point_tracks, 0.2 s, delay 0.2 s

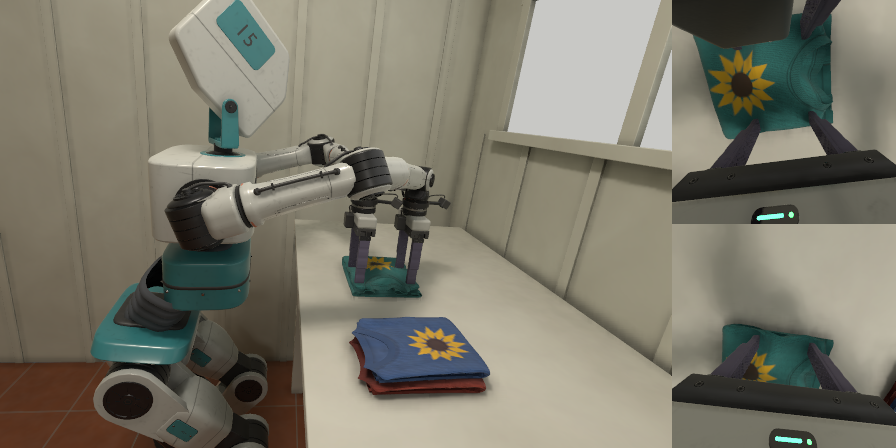R 190 130 1012, -9 95 29, 12 30 -95, 90. L 54 124 992, -9 95 29, 13 30 -95, 90. Base. Camera 434, 9 -95 -29
0: (410.4, 228.9, 0.977)
1: (398.4, 262.1, 1.064)
2: (410.4, 279.1, 0.960)
10: (360.0, 226.8, 0.957)
11: (358.9, 278.1, 0.939)
12: (351.5, 261.1, 1.044)
base: (0.000, 0.000, 0.000)

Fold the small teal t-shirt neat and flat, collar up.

0: (410.2, 230.2, 0.978)
1: (398.2, 263.4, 1.065)
2: (410.1, 280.5, 0.961)
10: (359.8, 228.1, 0.958)
11: (358.7, 279.4, 0.940)
12: (351.4, 262.2, 1.045)
